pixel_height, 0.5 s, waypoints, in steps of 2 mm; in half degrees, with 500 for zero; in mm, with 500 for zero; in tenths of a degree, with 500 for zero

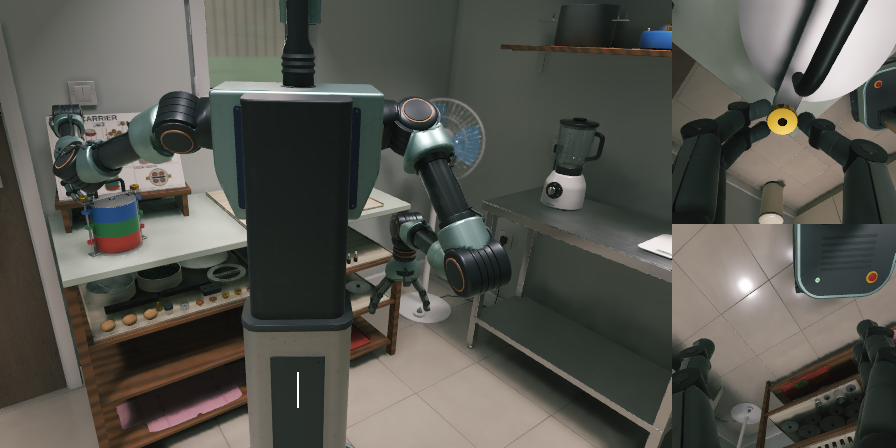R 190 671 1064, 0 100 0, -100 0 -6, 126, tips 0 -75 146, 12 74 147, -12 74 147. L -745 468 1312, 0 100 0, 96 0 -28, 23, tips 0 20 145, 12 -19 146, -12 -20 146. Base. Camera 1465, 1 38 93, 100 -3 0

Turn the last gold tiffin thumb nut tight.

R399306397500500500500i500500500m500500500 L083195498500419500499t500499500i500501500m500501500 B500500500
